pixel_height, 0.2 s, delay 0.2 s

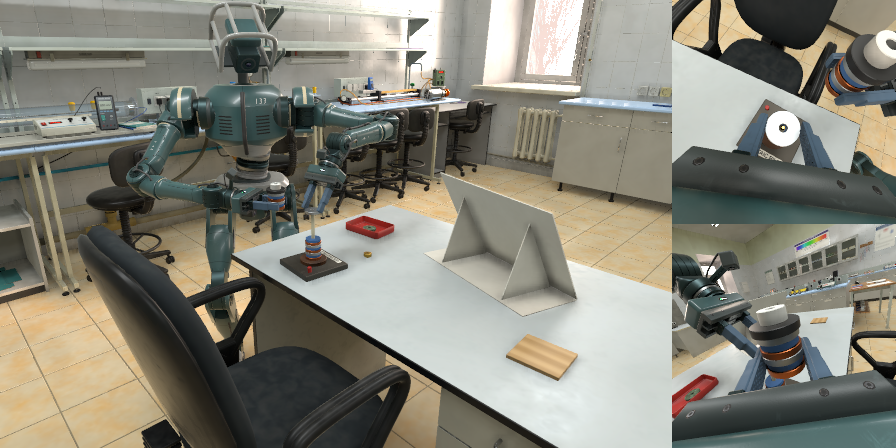R -160 410 1259, 96 0 -30, -30 0 -96, 45. L -65 428 1286, -35 79 -50, -81 0 58, 45. Base. Camera 618, 0 35 94, 100 0 0

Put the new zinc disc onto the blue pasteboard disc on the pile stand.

R278202209500500500490 L312208182500500500490 B500500500
